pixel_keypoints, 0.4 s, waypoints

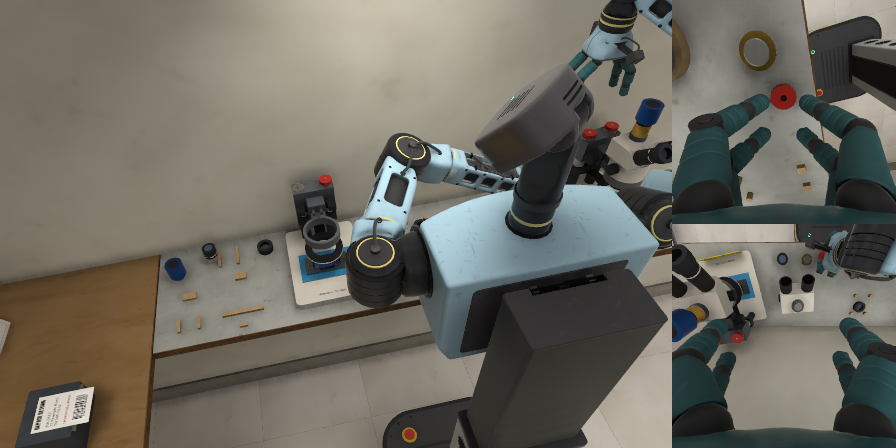R 530 -277 1000, 8 68 73, -98 19 -7, 101, tips 18 -59 131, 19 59 131, -19 59 131, -19 -59 131. L 437 69 1207, 7 68 73, -9 73 -68, 26, tips 18 21 131, 19 -21 131, -19 -21 131, -19 21 131. Base. Camera 1875, -8 -68 -73

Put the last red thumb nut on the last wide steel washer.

R773216500t500499500i500500500m500500500r500500501 L680511529672566530669548525i500500500m500500500r500500500 B500500500
